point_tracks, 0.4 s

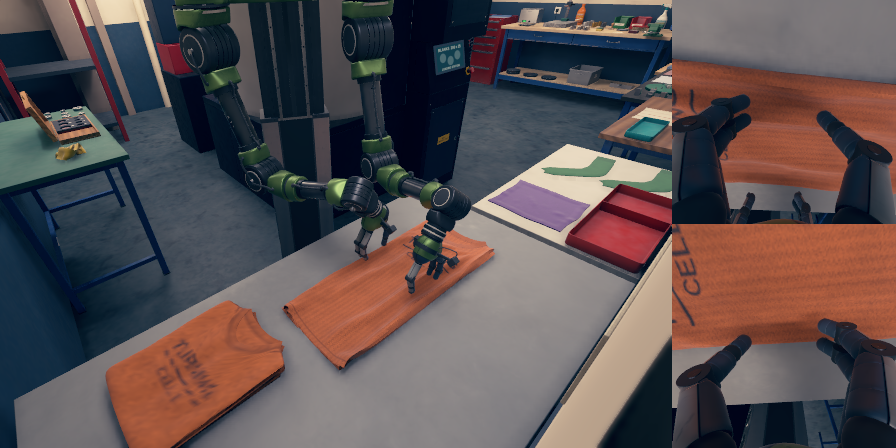R 118 75 1090, 3 82 58, -77 39 -51, 73, tips 0 -46 145, 12 44 146, -12 44 146. L 241 157 967, 3 81 58, -77 39 -51, 73, tips 0 46 145, 12 -44 146, -12 -44 147. Base. Camera 762, -3 -82 -58
0: (374.0, 215.2, 1.021)
1: (383.1, 240.8, 1.114)
2: (362.1, 253.5, 1.066)
3: (0.000, -0.046, 0.145)
4: (0.012, 0.044, 0.146)
5: (-0.012, 0.044, 0.146)
10: (427.0, 245.9, 0.898)
11: (410.8, 287.6, 0.943)
12: (432.2, 271.7, 0.991)
13: (0.000, 0.046, 0.145)
14: (0.012, -0.044, 0.146)
15: (-0.012, -0.044, 0.147)
base: (0.000, 0.000, 0.000)

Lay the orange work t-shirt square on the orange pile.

0: (373.9, 224.0, 1.039)
1: (382.9, 248.5, 1.132)
2: (362.1, 261.3, 1.085)
10: (426.1, 255.2, 0.917)
11: (410.2, 295.7, 0.962)
12: (431.2, 279.7, 1.010)
14: (0.012, -0.045, 0.146)
base: (0.000, 0.000, -0.001)
